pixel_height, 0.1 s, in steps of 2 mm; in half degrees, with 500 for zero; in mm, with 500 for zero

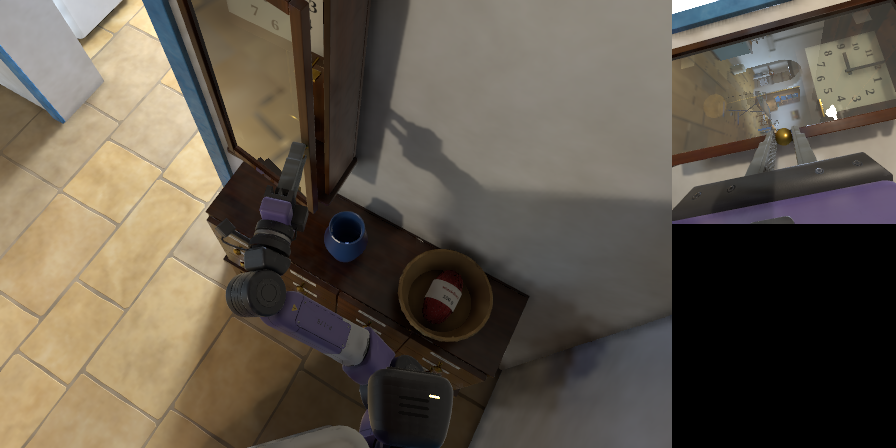R -56 771 449, 23 1 97, 0 -100 1, 27. Camera 2191, 1 92 38, 100 -2 0

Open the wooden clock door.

R280165712502500499473
